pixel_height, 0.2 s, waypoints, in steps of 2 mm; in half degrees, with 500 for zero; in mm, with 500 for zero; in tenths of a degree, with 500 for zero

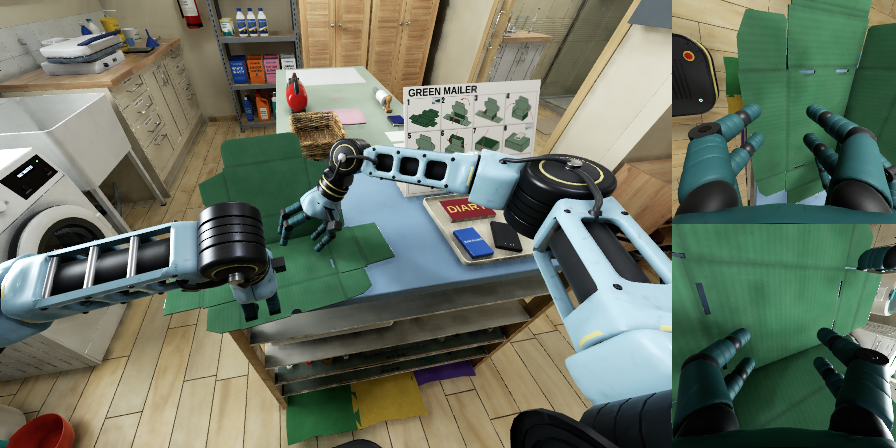R -81 425 392, -50 85 -15, -82 -52 -25, 69, tips 19 -43 131, 19 42 131, -19 43 131, -19 -43 131. L -137 408 253, -12 94 33, -27 -35 90, 46, tips 18 31 131, 19 -31 131, -19 -31 131, -19 31 131. Base. Camera 1354, 0 70 72, 100 0 0

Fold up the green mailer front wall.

R301244452499501500501t500500500i500501500m500500500r500500500 L274307459518501504501t500501500i500500500m500500500r500501500 B500500500
